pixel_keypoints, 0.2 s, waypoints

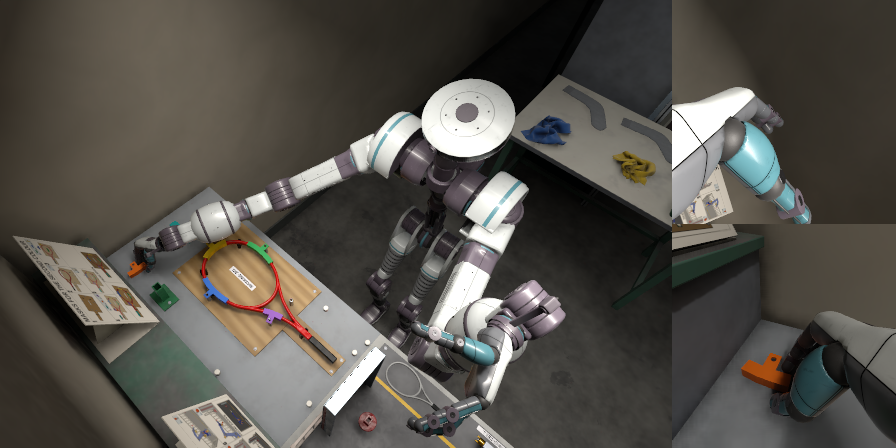R -784 165 1753, -33 77 55, -76 -56 33, 21, tips 22 29 153, 22 87 155, 9 54 93. L 136 241 680, -98 -9 -19, 4 -96 28, 119, tips 21 14 152, 30 -130 154, 6 -130 154. Base. Camera 1596, 5 -56 -83

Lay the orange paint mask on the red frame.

R311526500311562501307555499t500510500i501491500m500500500 L654726498583656499585796499t500500500i500500500m500500500 B499500500
